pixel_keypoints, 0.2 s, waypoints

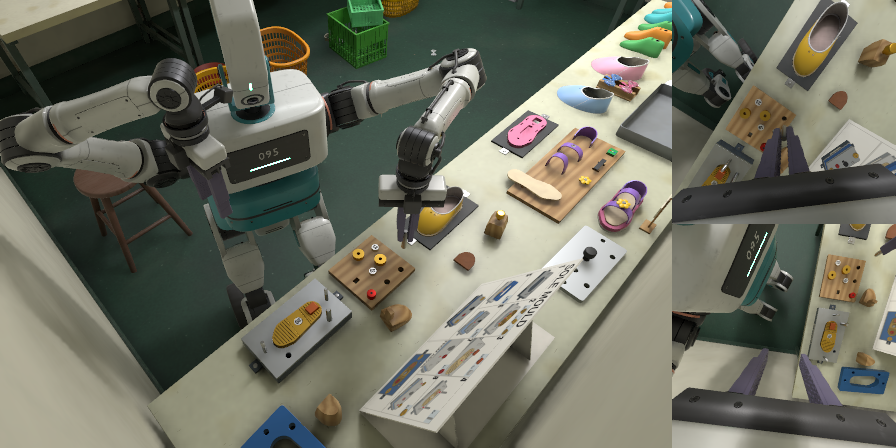R -235 -44 880, 3 63 77, 70 54 -47, 57. L 155 24 1012, 3 63 78, 100 1 -5, 11. Base. Camera 954, -4 -63 -77

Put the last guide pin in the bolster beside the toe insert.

R362395500 L573460500573514500563514500 B504500487
